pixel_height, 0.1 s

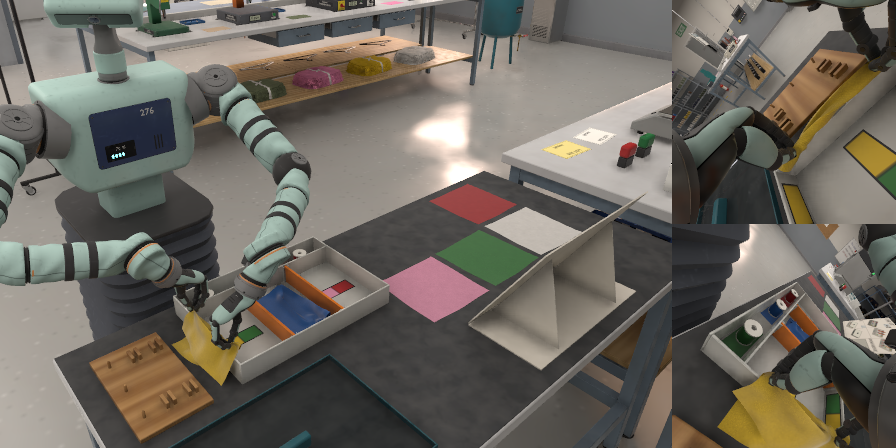R -314 775 994, 0 100 0, 77 0 64, 0, tips 13 31 105, 16 41 105, 4 38 104. L -220 778 881, 0 100 0, 77 0 64, 0, tips 13 -36 103, 16 -47 104, 4 -46 104. Base. Camera 856, 0 50 87, 100 0 0

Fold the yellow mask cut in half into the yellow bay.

R199303078500500500500t502520492i500487494m500496498 L234338077500500500500t502487495i500510496m500503499 B500500500
